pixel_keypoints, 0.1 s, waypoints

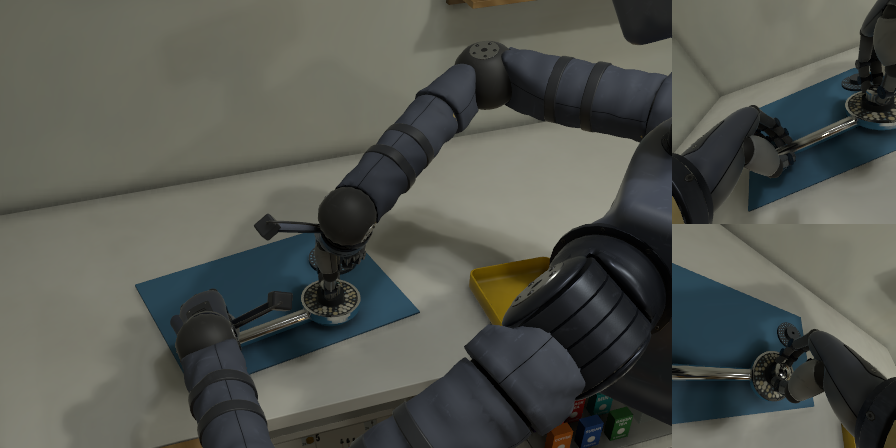R -9 88 1358, -1 81 59, -7 -58 81, 21, tips 16 29 124, 24 64 125, 6 66 125, -10 40 61, -21 40 55. L -150 161 1315, 19 52 84, 45 71 -54, 13, tips 16 -31 124, 21 -58 125, 5 -60 125, -12 -60 121, -28 -56 109. Base. Camera 926, 0 -81 -58

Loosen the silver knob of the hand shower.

R493488499500595505488582493t501519494i499490497m500492497r500500497l500500499 L368613501396678503391661498t503471488i498513495m500512494r501503499l500500500 B501500499
